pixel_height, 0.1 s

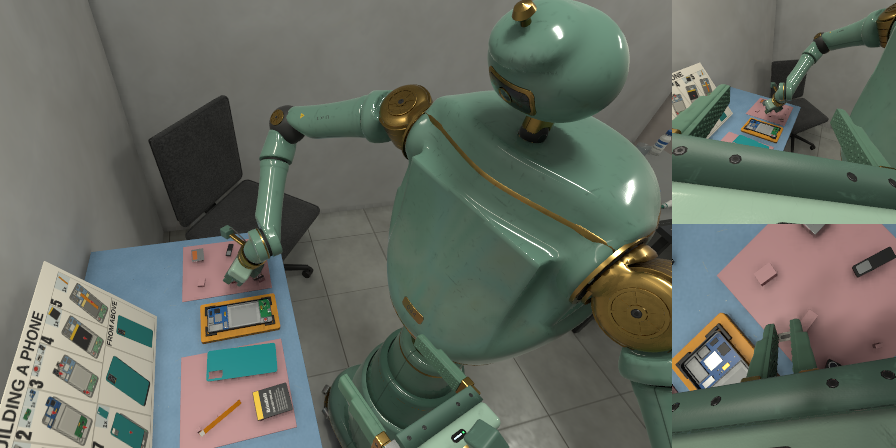R -212 846 636, -50 85 14, 27 -1 96, 15. L 103 443 211, -53 10 84, 85 10 52, 110. Base. Camera 898, 6 70 71, 100 -9 0

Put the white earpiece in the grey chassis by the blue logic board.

R223286053499481500496
